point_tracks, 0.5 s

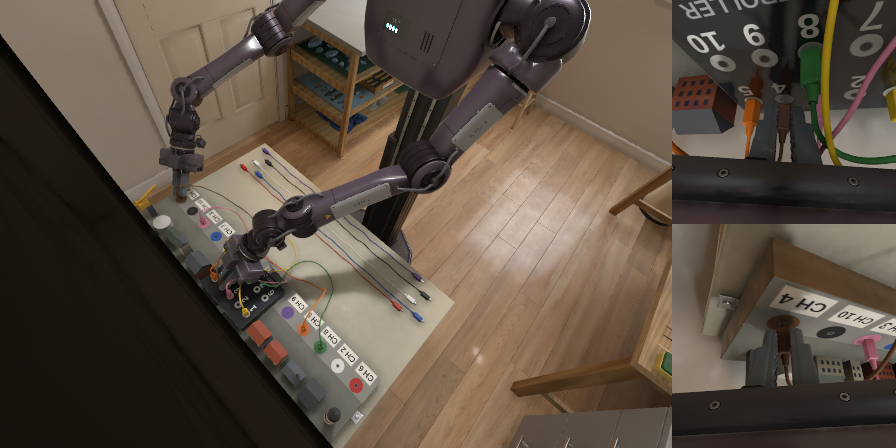R -471 -98 958, -21 93 31, 97 23 -3, 11. L -278 143 791, -62 64 45, 48 76 -44, 11. Base. Camera 1661, 10 -54 -84
0: (181.6, 150.9, 0.921)
1: (174.2, 189.4, 0.959)
2: (183.9, 191.7, 0.957)
10: (247.6, 251.6, 0.737)
11: (225.6, 285.8, 0.784)
12: (221.6, 275.4, 0.798)
base: (0.000, 0.000, 0.000)

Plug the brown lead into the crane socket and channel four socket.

0: (185.1, 156.3, 0.943)
1: (180.9, 193.5, 0.988)
2: (187.0, 195.0, 0.987)
10: (251.2, 256.4, 0.760)
11: (231.8, 287.2, 0.815)
12: (229.2, 280.7, 0.824)
